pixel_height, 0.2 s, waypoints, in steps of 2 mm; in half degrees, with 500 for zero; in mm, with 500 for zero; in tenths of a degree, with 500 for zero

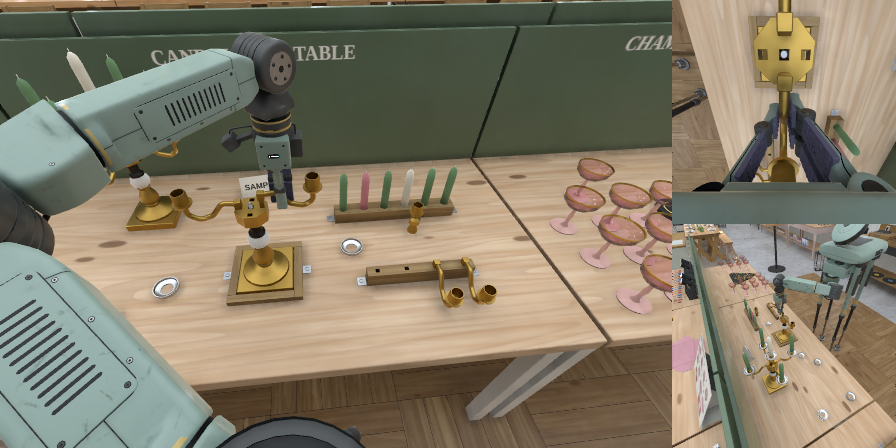R -107 386 467, -2 100 0, -11 0 99, 10. Base. Camera 1353, 0 70 71, 100 0 0

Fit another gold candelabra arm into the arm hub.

R281199481500500500490 B500500500
